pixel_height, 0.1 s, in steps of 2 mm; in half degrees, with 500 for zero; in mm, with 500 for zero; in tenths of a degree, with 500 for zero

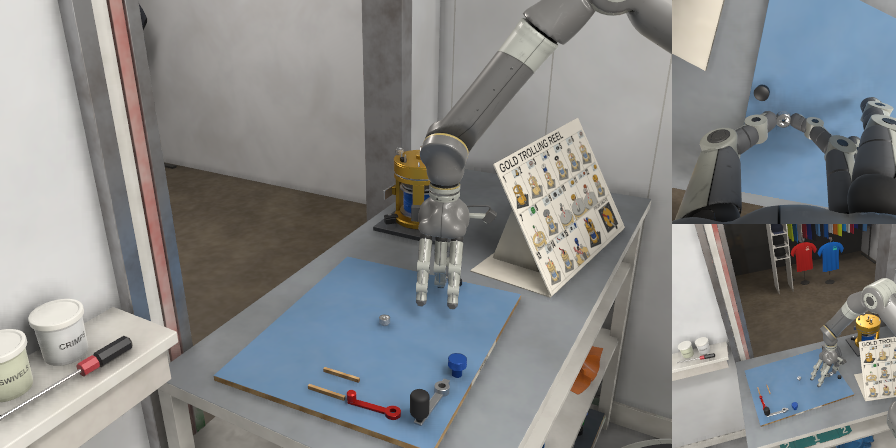R 194 670 1198, 0 100 0, -24 0 -97, 16, tips 0 -21 175, 30 106 171, 0 18 177, -30 106 171. Base. Camera 1522, -2 41 91, 100 4 0

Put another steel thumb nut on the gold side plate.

R441269432500500500486t500512496i500494503m500481492r500492504 B500500500
